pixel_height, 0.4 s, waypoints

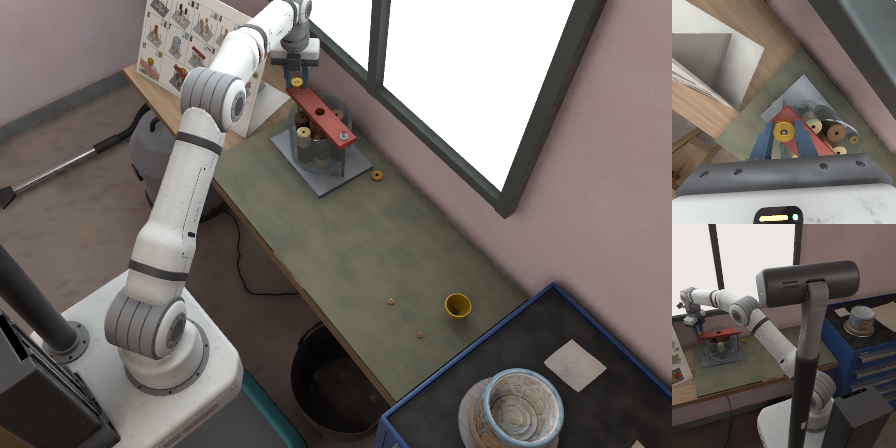R -90 1092 1123, 0 100 0, 100 0 -5, 29. Base. Camera 1285, 0 84 55, 100 0 0

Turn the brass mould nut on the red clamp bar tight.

R296081193500496500515 B500500500
